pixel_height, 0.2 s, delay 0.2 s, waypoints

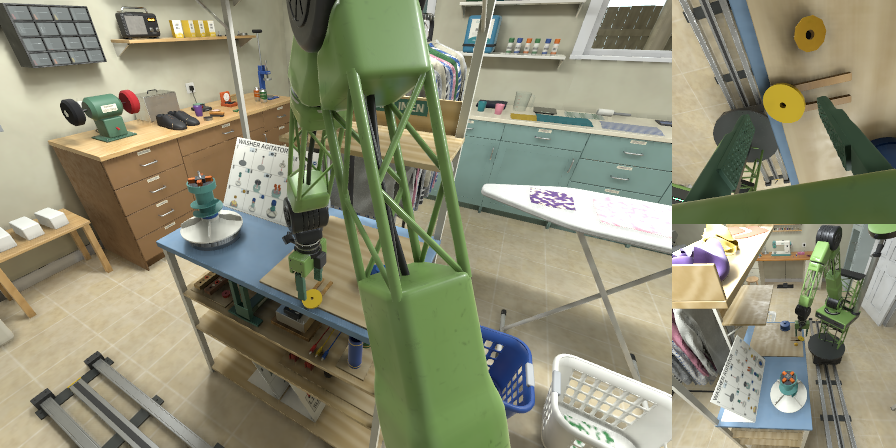R -70 609 614, 0 100 0, 46 0 89, 72. Base. Head -17 33. Camera 667, 0 55 84, 100 0 0

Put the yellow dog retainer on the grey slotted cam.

R310289051514500491500 B500500500
